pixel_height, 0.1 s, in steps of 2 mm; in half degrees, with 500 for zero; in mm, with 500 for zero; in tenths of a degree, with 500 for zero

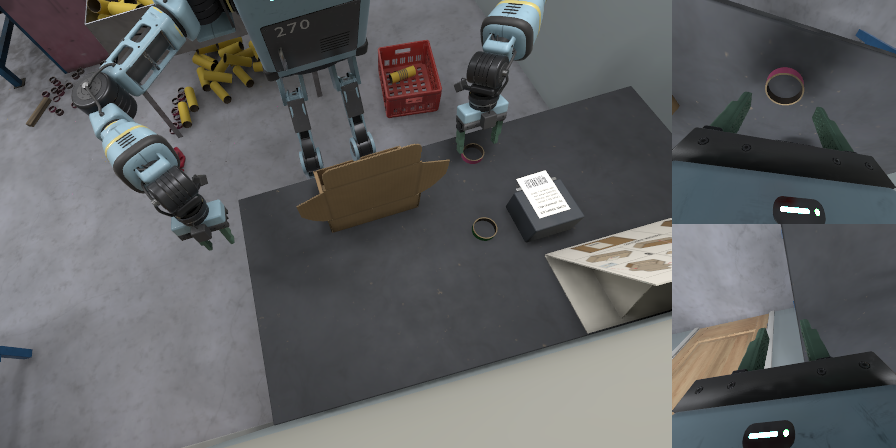R -381 772 325, 4 99 -13, 97 -1 26, 45. L 280 836 604, 7 96 -26, 96 0 26, 86. Base. Camera 1692, -11 90 42, 99 12 0

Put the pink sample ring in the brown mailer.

R219241460 L474145419500499500497 B500500500
